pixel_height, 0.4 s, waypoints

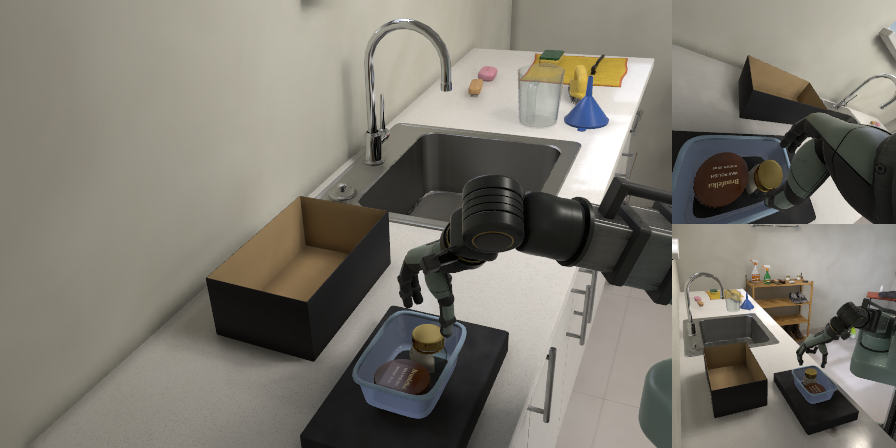R 87 595 800, 0 100 0, -45 0 89, 67, tips 15 6 125, 24 88 126, 6 88 125, -10 40 66. Camera 728, -4 49 87, 100 7 0

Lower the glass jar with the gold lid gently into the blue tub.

R443264211500500500513t500493500i500506500m500506500r500500499
